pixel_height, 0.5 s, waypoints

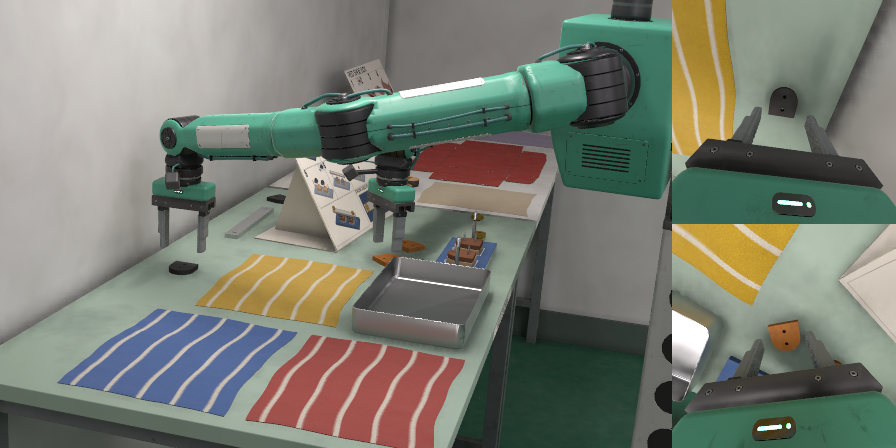R 140 567 1966, 0 100 -1, -47 1 88, 62. L -257 561 1845, 0 100 1, -96 0 27, 65. Base. Camera 614, 2 26 96, 100 -6 0

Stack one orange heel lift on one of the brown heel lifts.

R386255013501500500500 L182242053500502500500 B500499500
